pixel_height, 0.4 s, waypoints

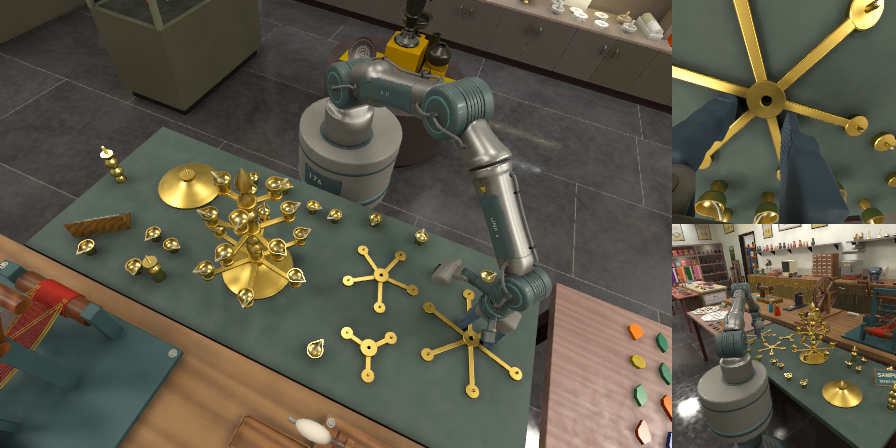R 410 865 334, -7 100 6, -78 -9 62, 57. Base. Camera 878, 7 81 59, 100 -9 0

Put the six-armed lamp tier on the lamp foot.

R473314073501502501490 B500500500
